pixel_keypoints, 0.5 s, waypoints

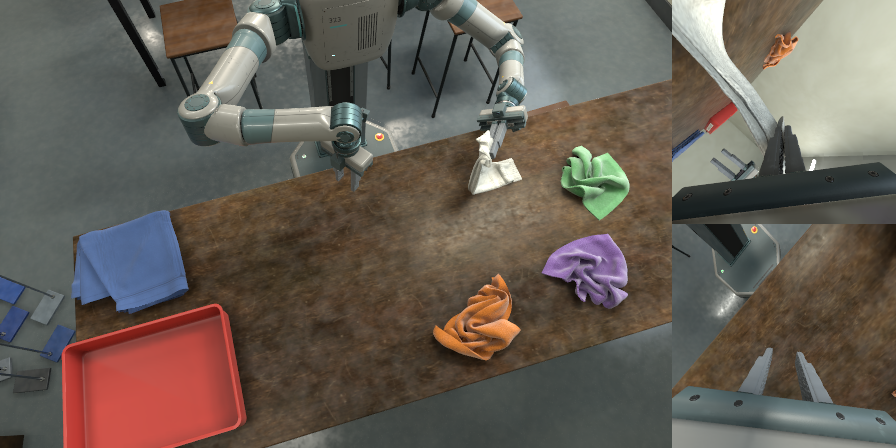R 31 -119 1195, 4 40 91, 78 57 -28, 42. L 432 -199 1217, -41 79 -45, 78 5 -63, 4. Base. Camera 1238, -4 -40 -91

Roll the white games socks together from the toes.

R510399500 L662349500654394503648392496 B500500500
